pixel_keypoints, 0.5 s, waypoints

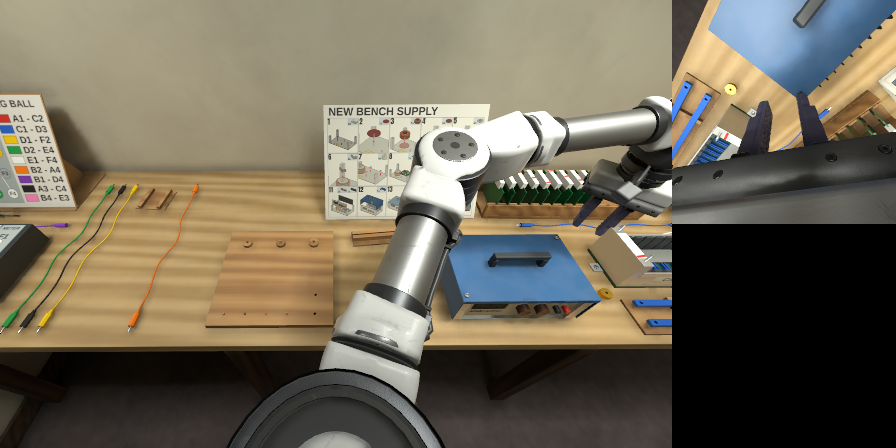R 501 0 576, 0 66 75, -80 -45 39, 29. Base. Head 0 48. Camera 612, 0 -67 -74

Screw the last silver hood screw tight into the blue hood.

R831421395806518392746483429 B500500500
